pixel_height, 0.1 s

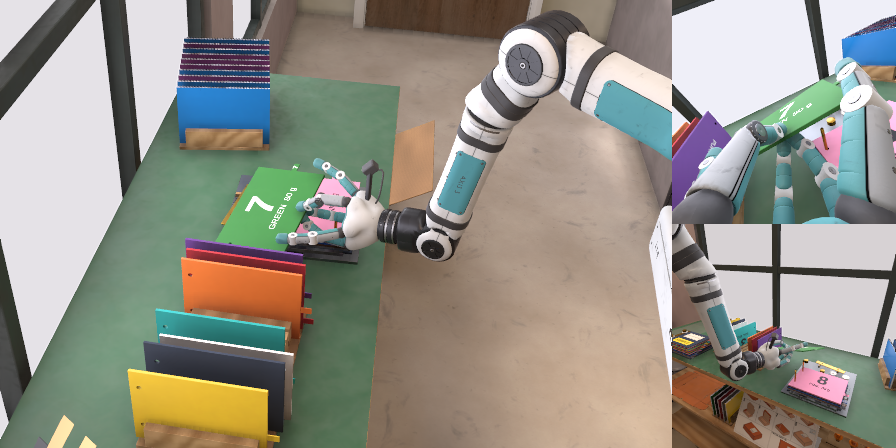R -3 942 1255, -92 12 37, 21 95 21, 1, tips 0 -8 146, 89 -29 145, 6 7 146, -6 7 146, -90 -29 145. Base. Camera 1076, 4 61 79, 100 -6 0

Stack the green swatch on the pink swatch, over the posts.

R308192160493497505509t500523484i500500500m486483485r513484486l499500500 B500500500
